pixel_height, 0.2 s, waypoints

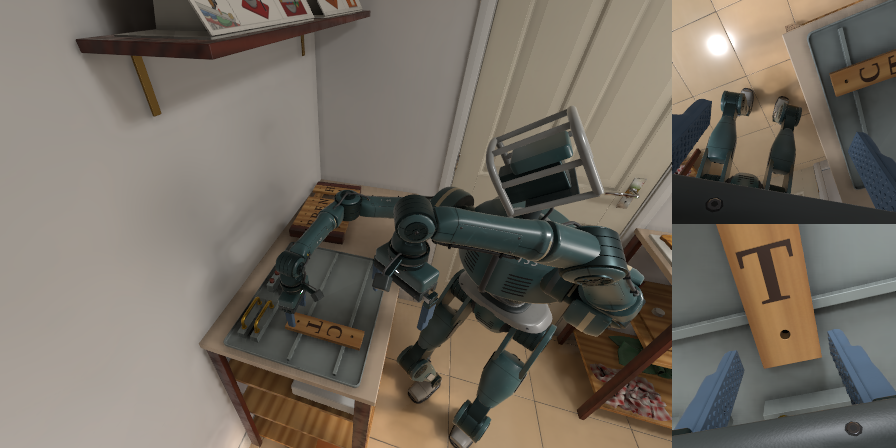R -127 779 577, 0 100 0, -31 0 -95, 68. L 121 495 389, 0 100 0, -61 0 79, 110. Base. Camera 854, -1 60 80, 100 1 0

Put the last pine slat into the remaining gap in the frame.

R296314062 L398302359 B500500500
